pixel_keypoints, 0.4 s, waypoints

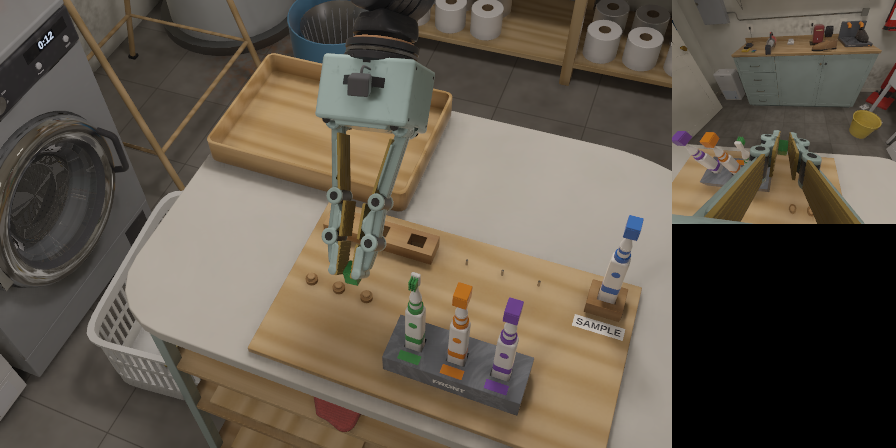R 19 41 925, -15 99 6, -89 -16 42, 17. Camera 1839, -8 -62 -78

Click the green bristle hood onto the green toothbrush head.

R569373451570527443547523442
